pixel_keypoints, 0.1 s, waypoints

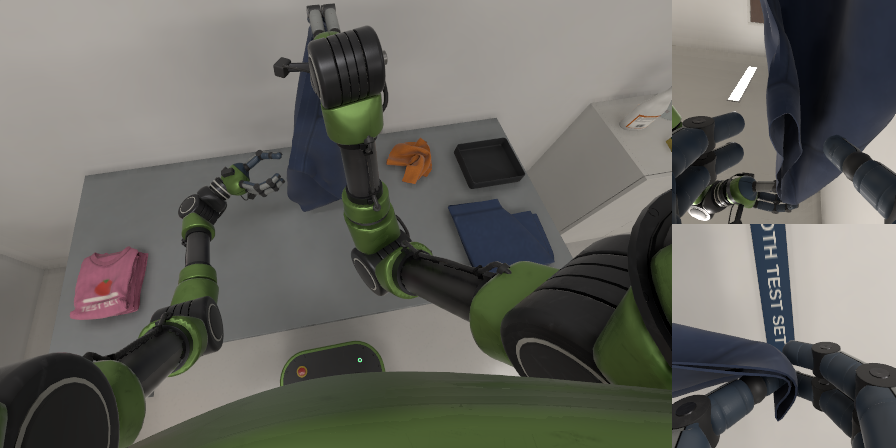R -28 -336 530, -18 -86 48, 0 -49 -87, 0, tips 0 -5 141, 12 8 145, -12 7 144. L -151 -141 794, 95 -22 -24, -10 -89 44, 54, tips 0 36 145, 12 -35 146, -12 -35 146. Base. Camera 1027, 0 -44 -90

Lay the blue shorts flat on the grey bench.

R495268499t500518490i500483492m500484492 L411429484453394486454426490t500499500i500500500m500500500 B500501500
